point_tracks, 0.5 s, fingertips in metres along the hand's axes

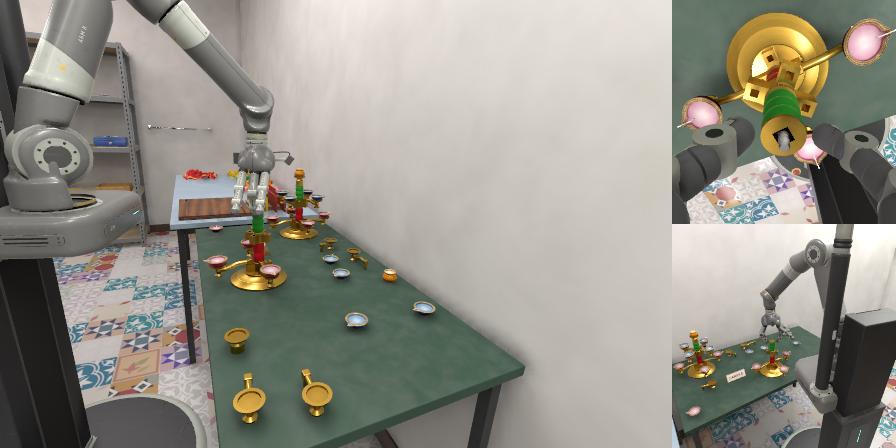R -227 -50 940, -4 97 24, 2 24 -97, 42, tips 0 -34 176, 30 124 157, 0 31 178, -30 125 157. Base. Camera 455, 5 -96 -28
0: (256.3, 163.8, 0.912)
1: (259.1, 203.8, 0.971)
2: (254.5, 207.8, 0.910)
3 thumb: (0.000, -0.034, 0.176)
4 index: (0.030, 0.124, 0.157)
5 middle: (0.000, 0.031, 0.178)
6 ring: (-0.030, 0.125, 0.157)
base: (0.000, 0.000, 0.000)

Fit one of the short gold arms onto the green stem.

0: (269.7, 163.4, 0.848)
1: (273.2, 206.4, 0.907)
2: (265.1, 210.6, 0.846)
5 middle: (0.000, 0.032, 0.178)
6 ring: (-0.030, 0.124, 0.157)
